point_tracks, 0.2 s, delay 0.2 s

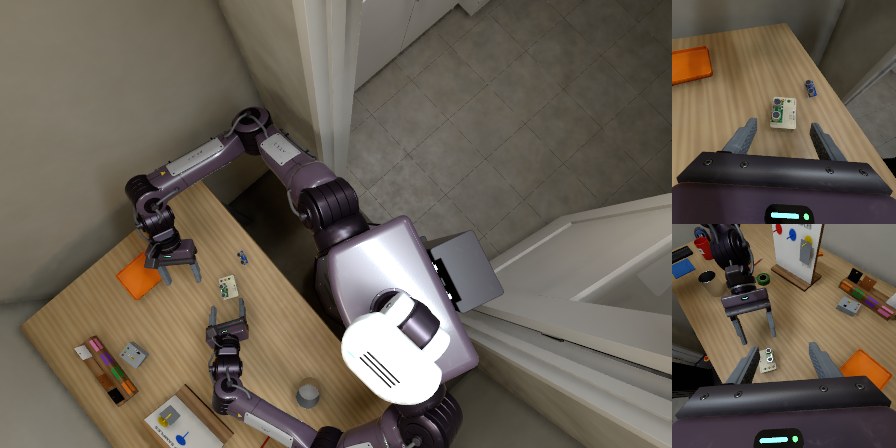R -413 148 1056, 6 78 63, -100 9 -1, 70. L -329 252 1188, -20 -63 75, 96 -28 3, 76. Base. Camera 2091, 0 -10 -99
0: (167.5, 245.0, 0.980)
1: (198.9, 276.3, 1.056)
2: (165.5, 279.3, 1.055)
10: (226.5, 339.4, 1.098)
11: (242.0, 301.3, 1.190)
12: (211.4, 310.2, 1.187)
base: (0.000, 0.000, 0.000)

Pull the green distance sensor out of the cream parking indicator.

0: (167.4, 244.9, 0.980)
1: (198.8, 276.3, 1.056)
2: (165.5, 279.2, 1.055)
10: (227.5, 331.9, 1.125)
11: (242.6, 295.2, 1.217)
12: (212.8, 303.9, 1.214)
